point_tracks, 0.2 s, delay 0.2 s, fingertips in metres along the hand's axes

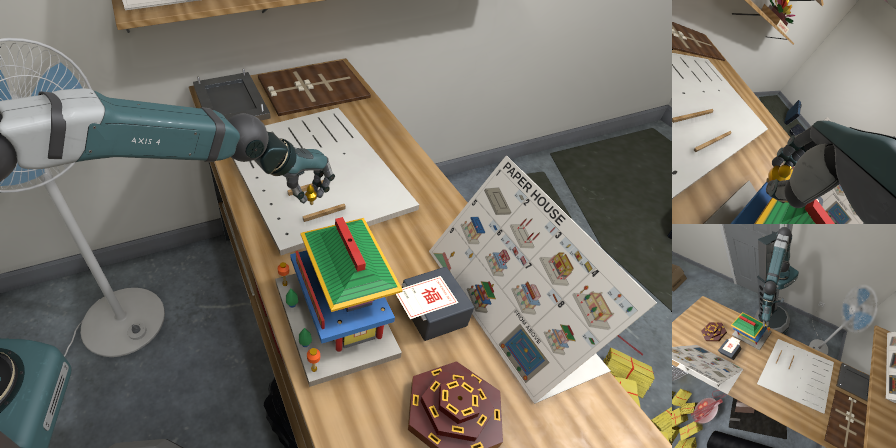R -51 -62 985, 5 66 75, 82 -46 34, 17, tips 15 29 124, 24 61 126, 7 62 125. Base. Camera 928, 1 -70 -72
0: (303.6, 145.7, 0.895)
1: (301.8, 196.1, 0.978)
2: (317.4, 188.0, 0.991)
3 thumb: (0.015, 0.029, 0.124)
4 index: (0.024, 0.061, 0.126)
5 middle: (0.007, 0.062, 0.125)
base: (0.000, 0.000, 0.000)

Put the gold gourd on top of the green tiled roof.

0: (331.2, 156.4, 0.814)
1: (329.7, 208.4, 0.900)
2: (340.6, 204.1, 0.906)
3 thumb: (0.015, 0.034, 0.123)
4 index: (0.024, 0.058, 0.125)
5 middle: (0.007, 0.060, 0.125)
